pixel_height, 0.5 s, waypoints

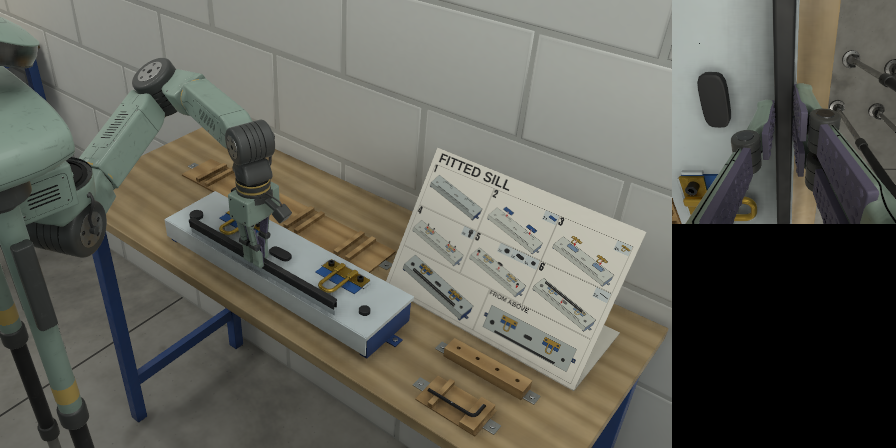R -147 872 1111, 0 100 0, -65 0 -76, 13. Base. Camera 976, 0 59 81, 100 -1 0

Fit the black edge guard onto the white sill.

R257255096500500500487 B500500500
